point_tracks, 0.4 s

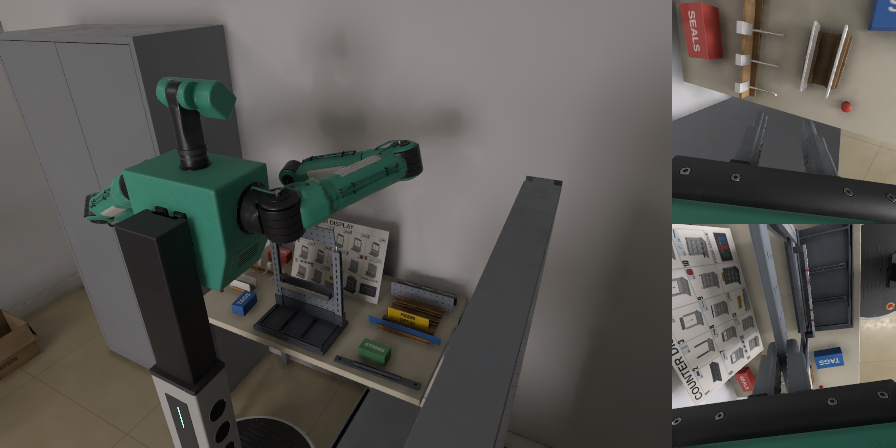R -118 7 1549, 11 81 58, -48 55 -68, 7. L -456 104 1869, 21 67 71, -46 71 -54, 36. Base. Camera 1149, -4 -88 -48
0: (295.7, 196.1, 1.479)
1: (303.3, 222.9, 1.558)
2: (299.1, 227.2, 1.539)
10: (215.4, 228.8, 1.784)
11: (222.9, 252.6, 1.854)
12: (230.8, 242.8, 1.884)
base: (0.000, 0.000, 0.000)

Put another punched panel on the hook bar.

0: (295.7, 200.3, 1.485)
1: (302.7, 227.4, 1.562)
2: (299.7, 230.6, 1.548)
10: (215.4, 228.8, 1.784)
11: (222.9, 252.6, 1.854)
12: (230.7, 242.8, 1.884)
